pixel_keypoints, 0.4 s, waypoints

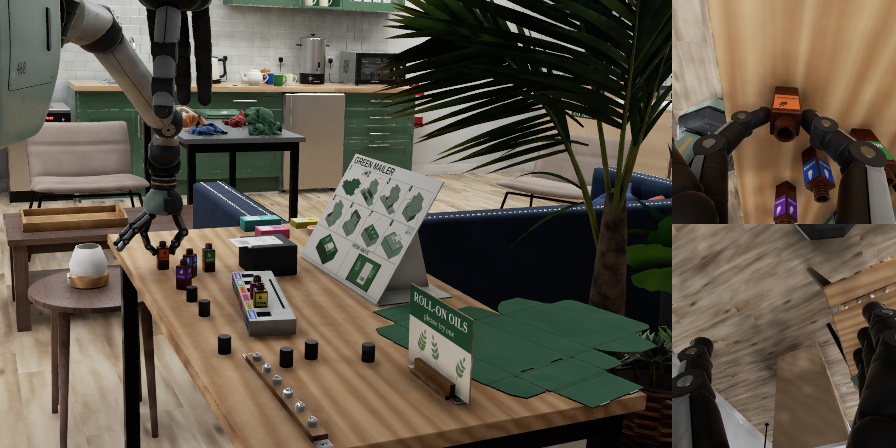R -165 -131 847, -4 97 22, -5 -22 97, 126, tips 0 -75 145, 23 74 147, 0 74 147, -23 74 147. L -415 58 1985, -7 97 22, 92 -2 38, 23, tips 0 23 145, 23 -102 129, 0 -18 147, -23 -102 129. Base. Camera 566, 3 -97 -22

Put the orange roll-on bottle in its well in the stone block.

R338133500328316500348300500t500500500i500500500m500500500r500500500 L328461500333534498322535502t500487495i500506505m500522490r500506505 B500500500
